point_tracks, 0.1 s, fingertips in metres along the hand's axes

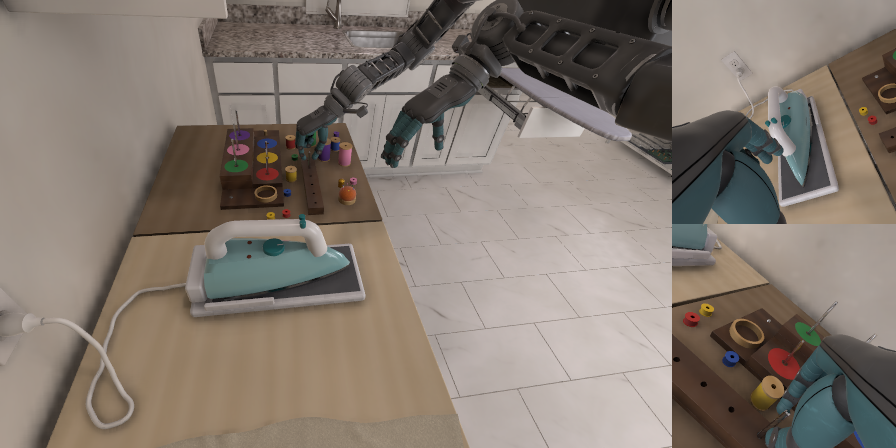R -76 -194 945, -16 75 64, -93 11 -35, 6, tips 15 32 124, 15 62 126, 7 44 74, -10 40 66. L 147 -140 626, -6 73 68, 91 -24 34, 96, tips 15 12 123, 21 -106 124, 4 -106 125, -13 -107 122. Base. Camera 567, 6 -73 -68
0: (313.1, 113.9, 0.867)
1: (312.7, 154.3, 0.949)
2: (303.8, 154.6, 0.940)
3 thumb: (0.015, 0.032, 0.124)
4 index: (0.015, 0.062, 0.126)
5 middle: (0.007, 0.044, 0.074)
6 ring: (-0.010, 0.040, 0.066)
10: (429.4, 83.7, 0.544)
11: (437.8, 143.7, 0.646)
12: (386.6, 153.7, 0.606)
13 thumb: (0.015, 0.012, 0.123)
14 index: (0.021, -0.106, 0.124)
15 middle: (0.004, -0.106, 0.125)
16 ring: (-0.013, -0.107, 0.122)
base: (0.000, 0.000, 0.000)

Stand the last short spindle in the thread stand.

0: (313.3, 114.0, 0.867)
1: (311.8, 154.5, 0.948)
2: (305.0, 154.8, 0.941)
3 thumb: (0.015, 0.037, 0.124)
4 index: (0.016, 0.055, 0.126)
